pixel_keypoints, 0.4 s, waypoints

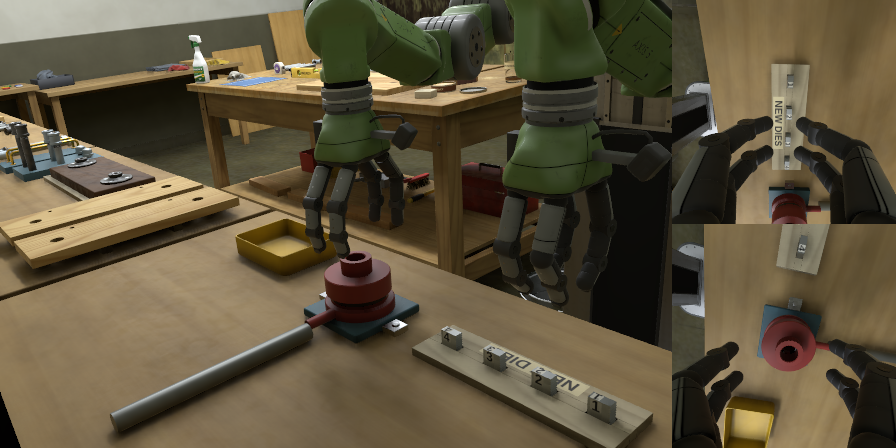R 30 5 772, 10 94 34, -63 33 -71, 97, tips 18 -56 147, 18 57 146, -18 57 146, -18 -56 147. L 204 51 571, 10 94 34, -78 28 -55, 24, tips 18 20 147, 18 -20 147, -18 -20 147, -18 20 146. Base. Camera 389, -10 -94 -34

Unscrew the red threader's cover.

R512420517551534505487576530t500504500i500496500m500496500r500504500 L719392500700592498731567502t500499500i500500500m500500500r500500500 B500500500
